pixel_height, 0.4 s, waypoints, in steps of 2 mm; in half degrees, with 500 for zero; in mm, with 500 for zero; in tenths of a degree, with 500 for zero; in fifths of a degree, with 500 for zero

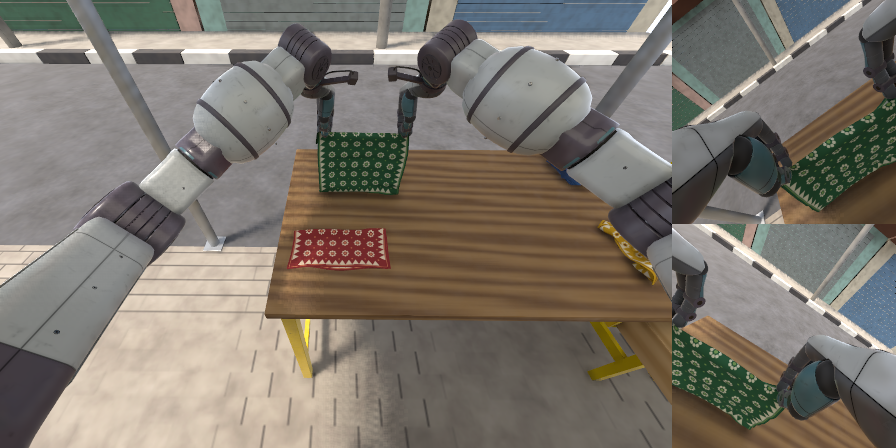R 196 381 699, 0 100 -1, 3 1 100, 0, tips 22 55 151, 29 70 154, 6 67 153. L -33 386 713, -1 100 1, -8 1 -100, 0, tips 22 -53 151, 30 -70 153, 6 -67 152. Base. Head 0 48. Camera 1416, 0 74 67, 100 0 0

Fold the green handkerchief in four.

R403146502499500500500t503518492i500485494m500495498 L323145499499500500501t502482493i499515494m500504498 B500500500 E499500
